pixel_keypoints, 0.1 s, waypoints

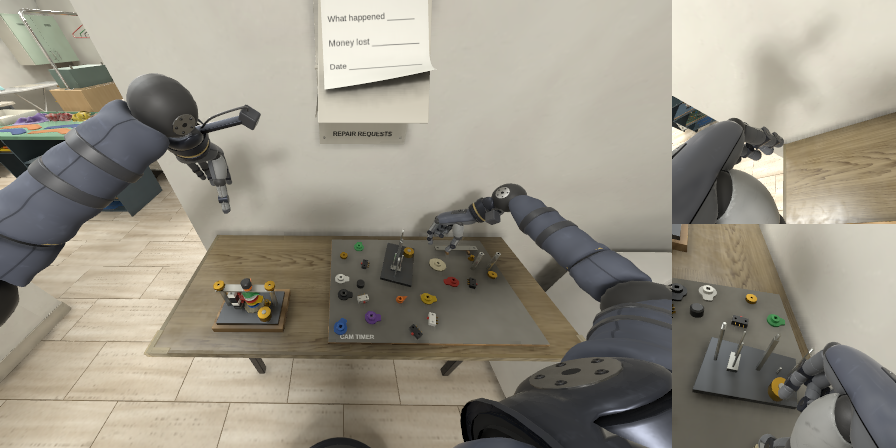R 327 64 711, -11 85 52, -81 -38 45, 24, tips 15 18 125, 15 71 126, 6 44 74, -10 40 66, -22 39 59. L -243 -69 494, 0 76 65, 35 61 -71, 96, tips 15 12 123, 21 -106 124, 4 -106 125, -13 -107 122, -28 -104 102. Base. Camera 1510, 0 -76 -65

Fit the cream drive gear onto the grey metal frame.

R617492550607541550597535542t500510498i501487497m500500498r500501498l501501498 L369370501 B500500501
